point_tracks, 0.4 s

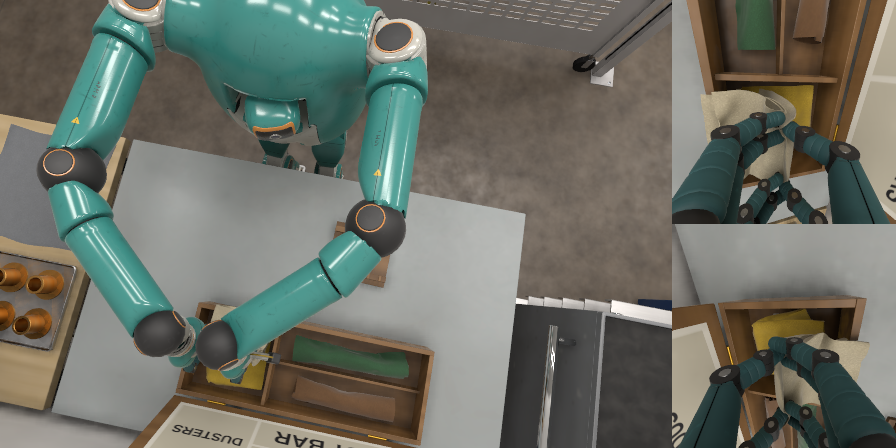R -284 263 796, -4 40 91, 19 -90 40, 0, tips 0 -7 144, 12 -8 142, -12 3 146. L -189 282 790, -5 41 91, -20 89 -41, 0, tips 0 7 142, 12 -7 144, -12 -6 144. Base. Camera 1804, 0 -17 -99
0: (183.3, 340.1, 0.686)
1: (200.1, 351.5, 0.792)
2: (203.3, 341.8, 0.800)
3: (0.000, -0.007, 0.144)
4: (0.012, -0.008, 0.142)
5: (-0.012, 0.003, 0.146)
10: (234.0, 351.0, 0.681)
11: (243.9, 361.4, 0.786)
12: (246.7, 351.6, 0.794)
13: (0.000, 0.007, 0.142)
14: (0.012, -0.007, 0.144)
15: (-0.012, -0.006, 0.144)
base: (0.000, 0.000, 0.000)

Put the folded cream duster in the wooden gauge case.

0: (186.1, 349.3, 0.707)
1: (200.7, 362.3, 0.810)
2: (203.9, 352.9, 0.819)
3: (0.000, 0.014, 0.131)
4: (0.012, -0.018, 0.136)
5: (-0.012, -0.016, 0.135)
10: (234.9, 359.6, 0.702)
11: (243.6, 372.0, 0.804)
12: (246.5, 362.2, 0.813)
13: (0.000, -0.011, 0.132)
14: (0.012, 0.007, 0.138)
15: (-0.012, 0.008, 0.138)
